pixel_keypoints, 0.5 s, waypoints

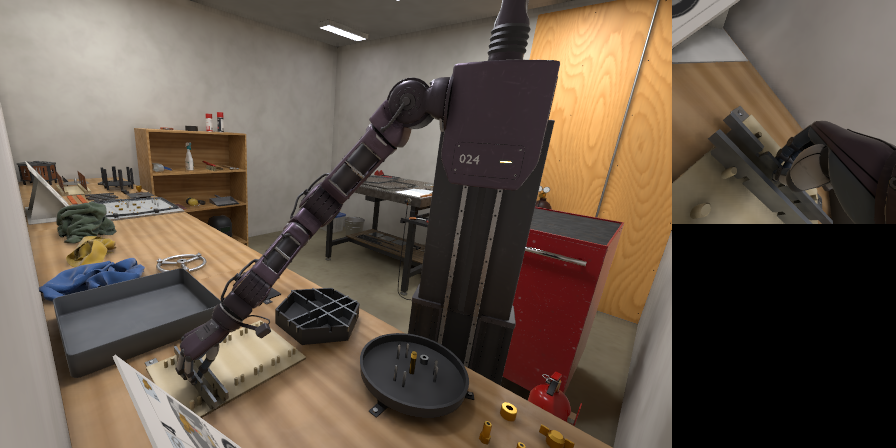R -281 306 648, -26 92 31, -70 4 -71, 0, tips 12 34 104, 19 45 105, 4 46 105, -9 34 48, -17 32 45. Base. Camera 521, 6 -96 -27

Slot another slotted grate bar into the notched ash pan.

R366621479t506535479i496483491m500483490r500500499l501500500 B500500500
